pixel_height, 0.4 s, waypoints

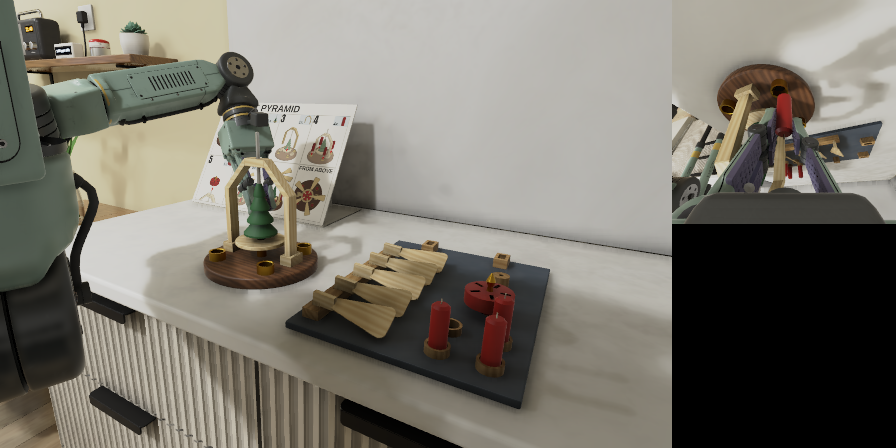R -130 173 714, 28 88 -39, 81 0 58, 18. Base. Camera 268, 0 28 96, 100 -2 0

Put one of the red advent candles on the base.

R257204090500500501482 B500500500
